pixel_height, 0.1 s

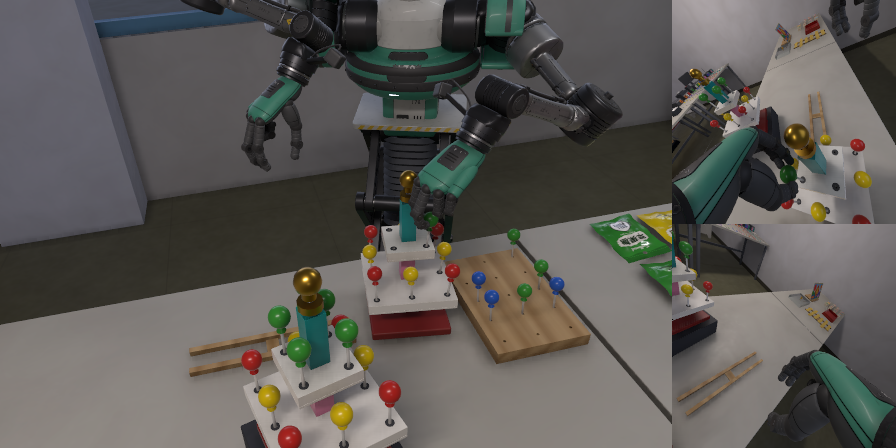R -126 431 860, 5 100 -7, -84 0 -54, 45, tips 15 17 125, 23 77 125, 7 77 125, -10 41 66, -22 39 59. L 132 504 760, -8 99 12, 78 -2 62, 22, tips 15 -26 125, 25 -62 126, 6 -65 125, -10 -42 56, -22 -42 51. Base. Camera 754, -3 56 83, 100 6 0

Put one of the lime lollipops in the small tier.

R278156323500500500499t500500500i500500500m500500500r500500500l500500500 L442210266500501500513t500507500i499490499m500492500r500501502l501501502 B500500500
